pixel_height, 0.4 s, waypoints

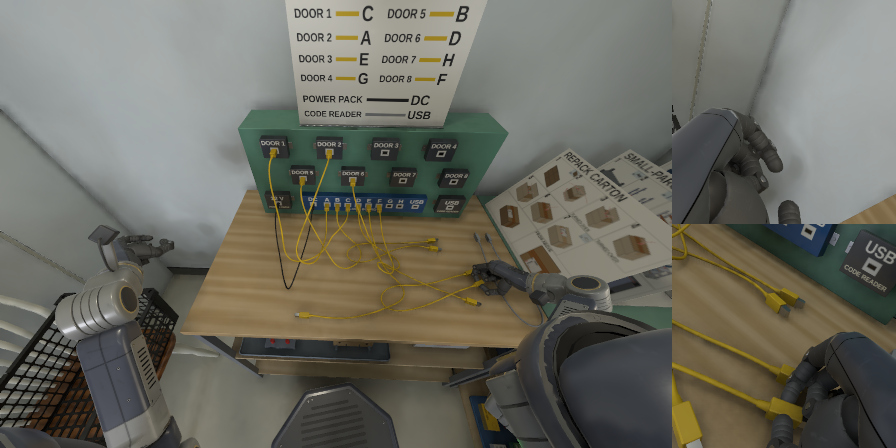R 439 644 330, -35 94 6, -30 -17 94, 2, tips 17 35 106, 19 58 108, 6 44 67, -10 40 60, -21 40 54. L -424 426 336, 17 52 83, 97 3 -22, 15, tips 17 -26 107, 17 -68 108, 7 -44 74, -10 -40 66, -21 -39 59. Base. Head -9 48. Camera 647, 0 74 67, 100 0 0

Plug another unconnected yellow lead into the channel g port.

R472276035501473500498t502511494i502489494m500500497r500501497l500501497 L160238222500500500501t500500500i500500500m500500500r500500499l500500500 B500500500 E499500
